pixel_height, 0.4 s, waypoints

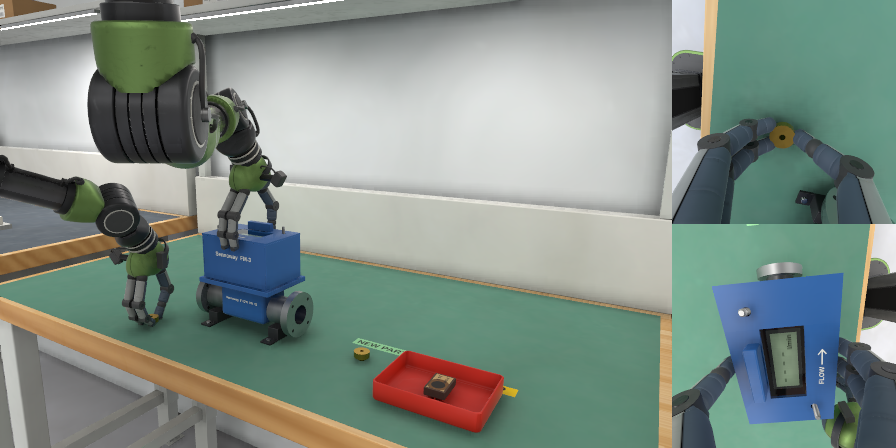R -159 222 946, 0 100 0, -53 0 -85, 101, tips 0 -58 145, 12 60 147, -12 60 147. L -362 386 949, 0 100 0, 38 0 92, 17, tips 0 18 144, 12 -17 146, -12 -16 146. Base. Camera 404, 0 21 98, 100 0 0

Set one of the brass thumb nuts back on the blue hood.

R251217215500500500518t500489500i500507500m500507500 L151314018500500500485t500488496i500512496m500510497 B500500500
